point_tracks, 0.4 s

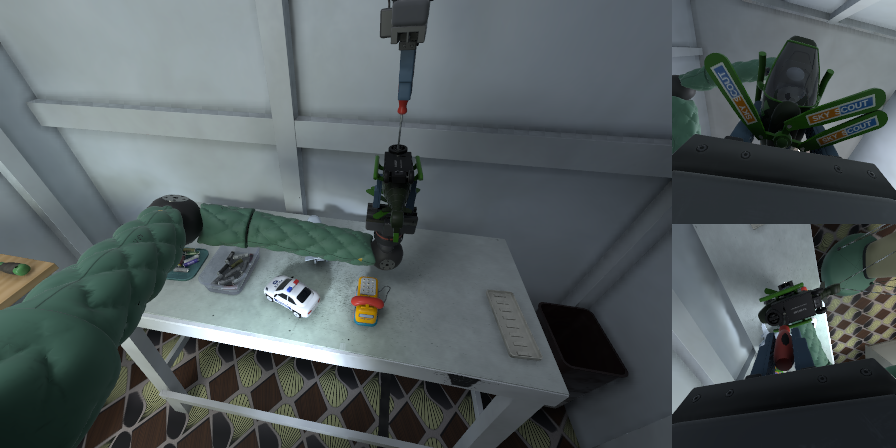R 120 -231 468, 7 77 63, -27 62 -74, 22. L 125 -87 561, -1 -77 -64, -99 -9 12, 57. Base. Head 9 39. Camera 689, 0 -77 -64
0: (412.1, -1.1, 0.393)
1: (405.4, 85.9, 0.484)
2: (403.4, 92.2, 0.453)
10: (388.7, 225.5, 0.638)
11: (376.8, 179.7, 0.566)
12: (414.6, 182.4, 0.556)
base: (0.000, 0.000, 0.000)
head: (0.164, 0.681)

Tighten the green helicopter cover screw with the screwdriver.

0: (410.8, -0.7, 0.395)
1: (399.1, 88.0, 0.477)
2: (407.9, 89.7, 0.464)
10: (388.7, 225.3, 0.638)
11: (379.1, 179.7, 0.565)
12: (412.2, 182.0, 0.557)
